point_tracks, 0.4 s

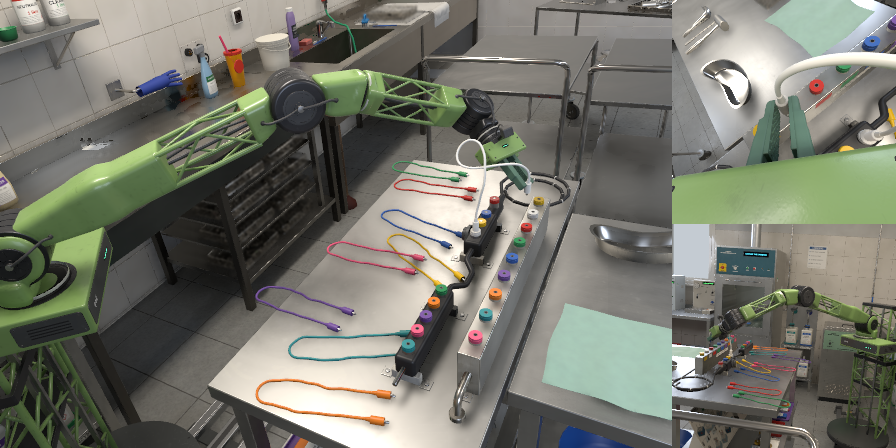R 463 -87 1263, 50 82 -29, -84 38 -39, 13. Base. Camera 829, -12 -84 -53
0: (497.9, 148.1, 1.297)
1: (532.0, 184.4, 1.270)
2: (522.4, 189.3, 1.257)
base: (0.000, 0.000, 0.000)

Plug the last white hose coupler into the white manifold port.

0: (504.0, 160.1, 1.304)
1: (537.5, 195.8, 1.262)
2: (531.5, 198.6, 1.254)
